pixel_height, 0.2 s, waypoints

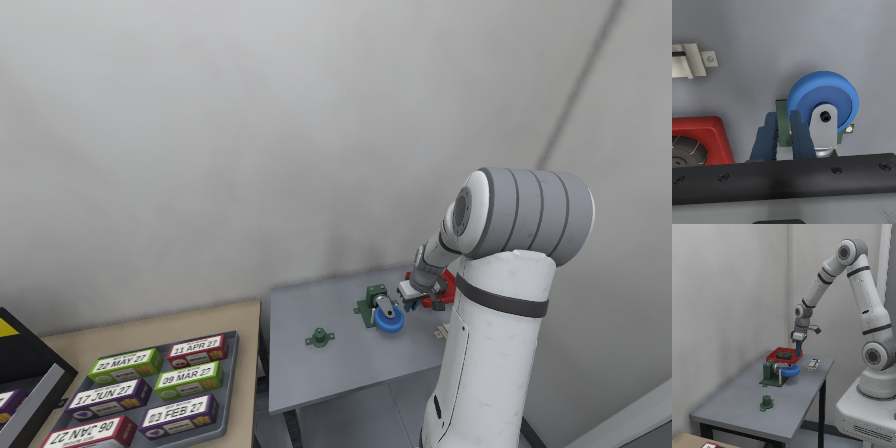R 241 607 484, -4 99 12, -96 -1 -27, 13. Camera 744, 0 52 86, 100 0 0

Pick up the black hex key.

R425309133510549511500
